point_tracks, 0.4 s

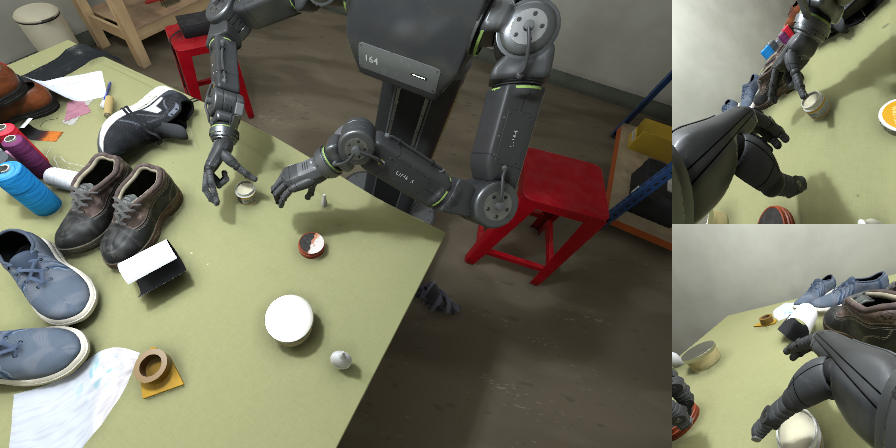R -227 -79 706, 54 83 14, -73 55 -41, 81, tips 13 -10 103, 20 89 104, 6 90 105, -8 34 55, -18 33 50. L -92 -64 697, -20 57 80, 97 1 24, 45, tips 13 -10 105, 18 -68 106, 3 -68 105, -10 -69 102, -24 -70 92. Camera 624, 4 -56 -83
0: (202.2, 141.9, 0.690)
1: (252.9, 177.1, 0.727)
2: (214.4, 199.4, 0.685)
3: (0.013, -0.010, 0.103)
4: (0.020, 0.089, 0.104)
5: (0.006, 0.090, 0.105)
6: (-0.008, 0.034, 0.055)
7: (-0.018, 0.033, 0.050)
10: (299.7, 154.4, 0.601)
11: (308.2, 194.9, 0.705)
12: (278.8, 194.0, 0.689)
13: (0.013, -0.010, 0.105)
14: (0.018, -0.068, 0.106)
15: (0.003, -0.068, 0.105)
16: (-0.010, -0.069, 0.102)
17: (-0.024, -0.070, 0.092)

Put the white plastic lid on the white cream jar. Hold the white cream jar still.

0: (198.2, 129.1, 0.747)
1: (246.3, 161.1, 0.786)
2: (211.6, 181.8, 0.744)
3: (0.013, -0.011, 0.103)
10: (306.1, 126.6, 0.673)
11: (309.5, 167.5, 0.776)
12: (283.3, 162.2, 0.762)
16: (-0.011, -0.068, 0.102)
